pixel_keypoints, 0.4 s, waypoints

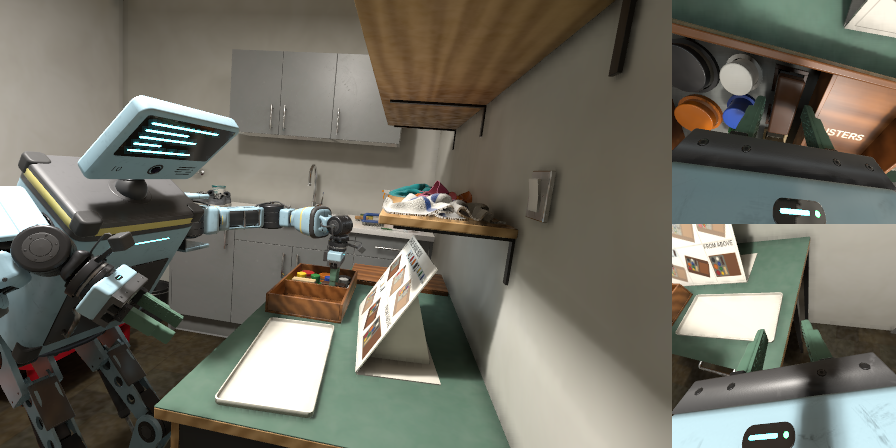R -269 166 592, 76 60 24, 18 16 -97, 48. L -8 209 1305, -10 98 16, -17 14 -97, 51. Base. Camera 1259, 9 -98 -15

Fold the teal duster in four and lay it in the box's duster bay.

R266589500 L502509492497563487501555496
